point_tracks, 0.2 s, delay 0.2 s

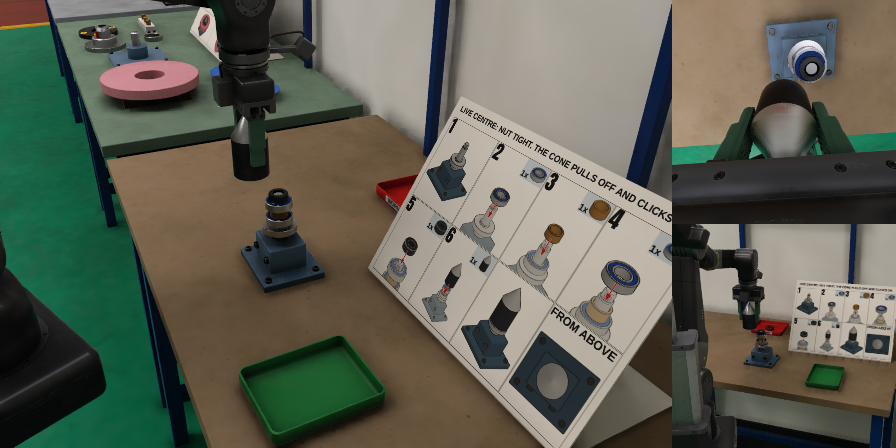R -126 -110 963, -1 86 51, 42 47 -78, 53. Base. Camera 595, 0 -86 -51
0: (244.5, 69.1, 0.902)
1: (241.9, 139.3, 0.992)
2: (257.7, 158.2, 0.935)
base: (0.000, 0.000, 0.000)

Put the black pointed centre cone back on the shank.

0: (272.9, 79.9, 0.889)
1: (269.0, 151.5, 0.975)
2: (284.1, 168.4, 0.926)
base: (0.000, 0.000, -0.001)
